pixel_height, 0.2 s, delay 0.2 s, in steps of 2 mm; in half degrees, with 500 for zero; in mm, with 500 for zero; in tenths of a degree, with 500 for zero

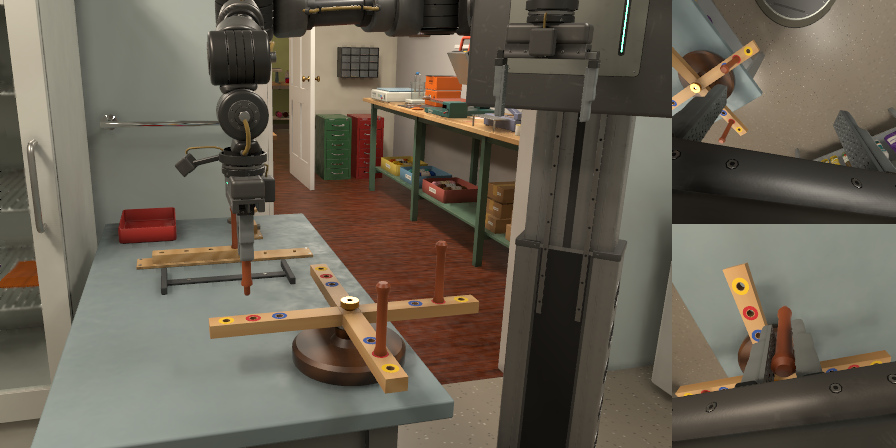R -135 302 914, 0 100 0, -25 0 97, 18. L 300 85 921, 0 100 0, 87 0 -50, 110. Base. Camera 1300, 0 27 96, 100 -1 0

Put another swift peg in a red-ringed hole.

R251263496500500500482 L540109608 B500500500
